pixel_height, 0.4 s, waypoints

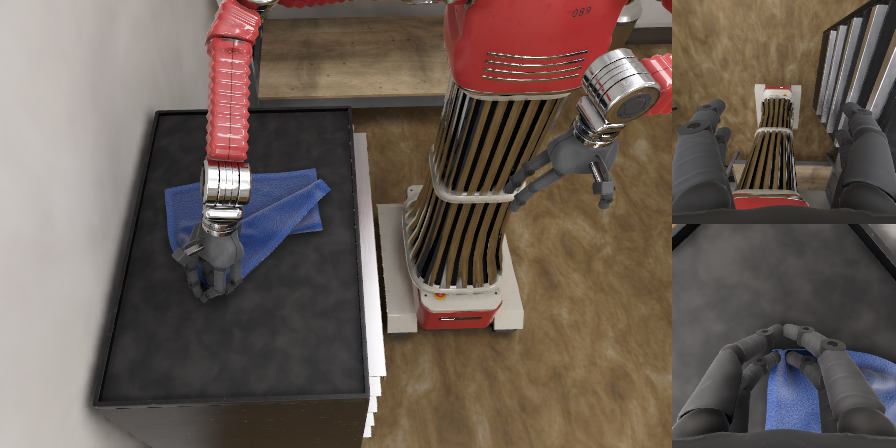R -235 884 439, -25 91 -32, -79 0 62, 0, tips 18 -7 148, 18 6 148, -18 10 147, -18 -12 147. L 365 716 527, 0 100 0, -100 0 -3, 126, tips 18 74 147, 18 -74 147, -18 -74 147, -18 74 147. Camera 908, 0 84 55, 100 0 0

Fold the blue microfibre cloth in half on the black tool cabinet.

R208286026501503500500t500514495i500482492m500486494r500515494 L556194191
